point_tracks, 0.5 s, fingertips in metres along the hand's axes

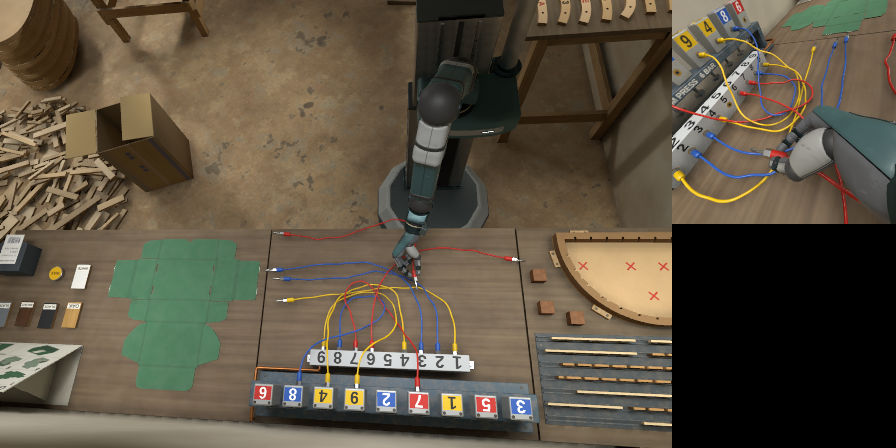R 245 154 1330, 44 87 20, -84 33 43, 2, tips 17 36 123, 16 60 125, 7 45 62. Base. Camera 1388, -14 -37 -92
0: (397.1, 238.8, 1.305)
1: (416.0, 270.7, 1.325)
2: (409.7, 272.7, 1.334)
3 thumb: (0.017, 0.036, 0.123)
4 index: (0.016, 0.060, 0.125)
5 middle: (0.007, 0.045, 0.062)
base: (0.000, 0.000, 0.000)

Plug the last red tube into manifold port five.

0: (375.1, 265.2, 1.311)
1: (391.4, 299.0, 1.325)
2: (386.1, 299.5, 1.338)
3 thumb: (0.018, 0.054, 0.117)
4 index: (0.019, 0.041, 0.118)
